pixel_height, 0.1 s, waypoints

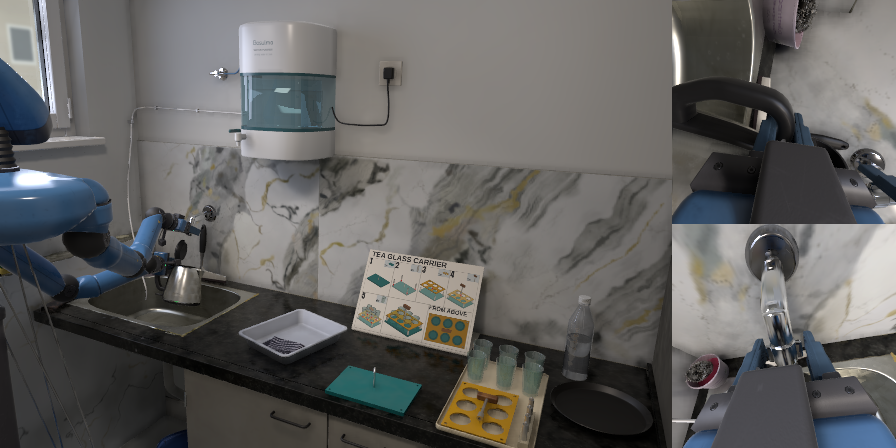R -610 566 2169, 40 46 79, 89 0 -45, 54. L -707 710 2160, 9 29 95, 10 -96 28, 23. Base. Camera 810, 0 23 97, 100 -2 0

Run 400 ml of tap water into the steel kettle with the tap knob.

R190230245500500500494 L169262102500500499477 B500500500
